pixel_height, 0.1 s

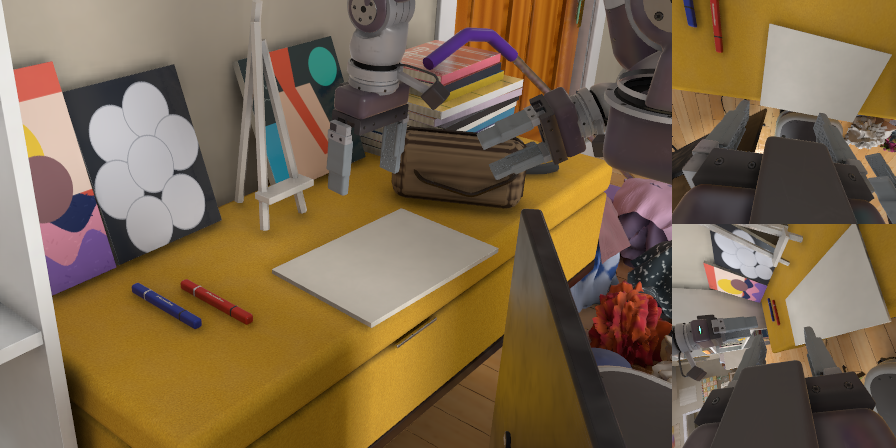R 234 430 1068, -89 45 -3, 41 85 34, 56. L 46 425 983, -5 100 4, 68 1 73, 94. Camera 612, 1 46 89, 100 -2 0

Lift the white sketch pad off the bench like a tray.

R495166164486500514500 L375169177501501500500
